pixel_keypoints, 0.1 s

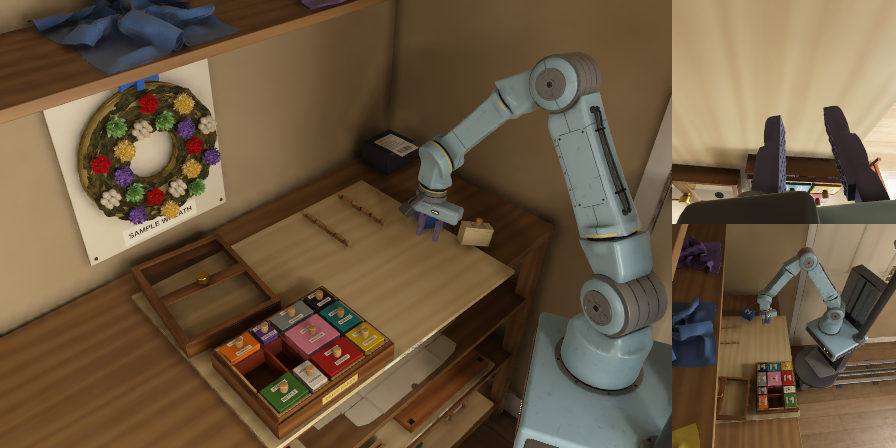R 203 16 1462, -15 86 49, 85 36 -38, 28. Camera 1015, 0 -80 -60

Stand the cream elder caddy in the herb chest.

R616426522595489519614498521
